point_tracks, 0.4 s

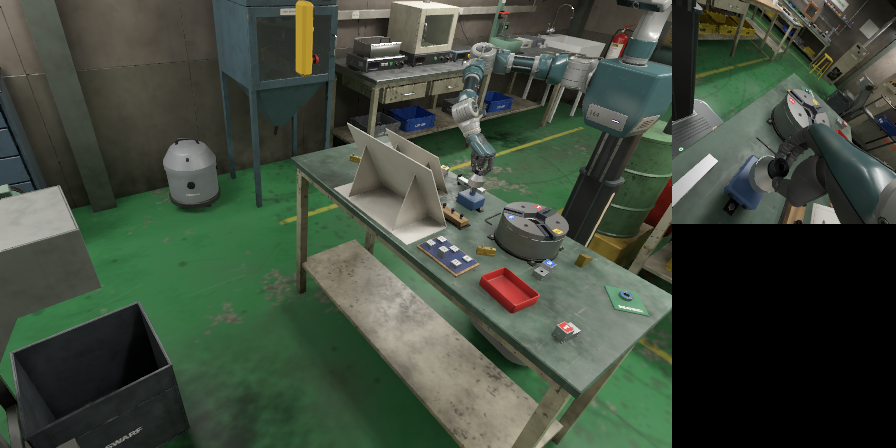R 522 -195 1458, -5 81 58, 67 46 -59, 17, tips 13 29 124, 24 63 125, 6 59 124, -10 43 56, -22 42 51. Base. Camera 1618, 6 -82 -58
0: (486.9, 138.9, 1.389)
1: (473.6, 167.7, 1.469)
2: (482.4, 171.6, 1.448)
3: (0.013, 0.029, 0.124)
4: (0.024, 0.063, 0.125)
5: (0.006, 0.059, 0.124)
6: (-0.010, 0.043, 0.056)
7: (-0.022, 0.042, 0.051)
base: (0.000, 0.000, 0.000)

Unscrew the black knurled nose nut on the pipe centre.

0: (487.2, 139.0, 1.389)
1: (475.1, 168.8, 1.463)
2: (481.1, 170.5, 1.455)
3: (0.020, 0.069, 0.105)
4: (0.020, 0.039, 0.116)
5: (0.005, 0.044, 0.117)
